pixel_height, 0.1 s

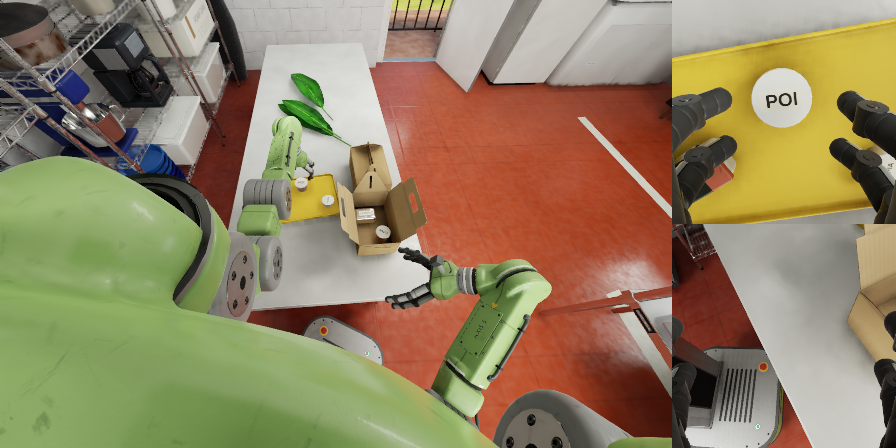R 173 601 172, -73 64 24, 36 7 93, 126, tips 18 -74 147, 18 74 147, -18 74 147, -18 -74 147. L -155 726 647, 0 99 15, 100 0 -1, 68, tips 18 42 146, 18 -42 146, -18 -42 146, -18 42 146. Base. Camera 830, 0 87 49, 100 0 0

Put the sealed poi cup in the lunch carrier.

R399275229 L299177073500500500499t500499500i500501500m500501500r500499500 B500500500
